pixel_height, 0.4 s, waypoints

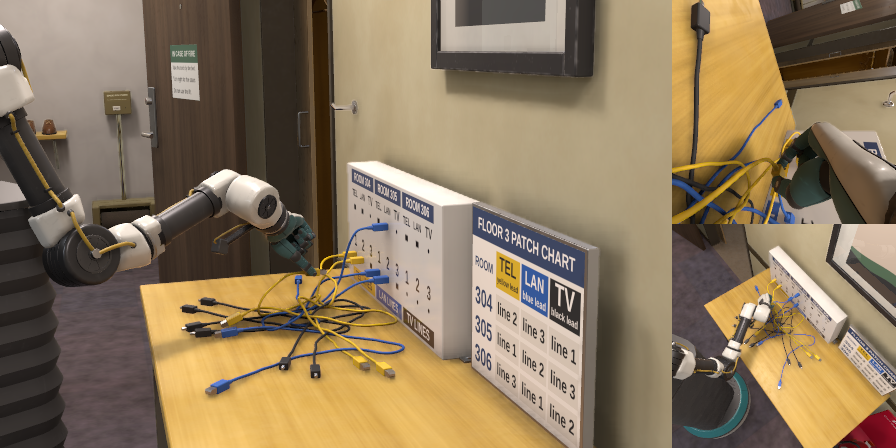R -61 421 1714, 62 77 15, -19 -3 98, 1, tips 15 36 124, 17 59 125, 7 45 63, -10 43 56, -22 42 51. Base. Camera 496, 0 19 98, 100 2 0

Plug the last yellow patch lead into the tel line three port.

R343265070500493500499t506525489i503475488m500500501r500500500l501500501 B500500500
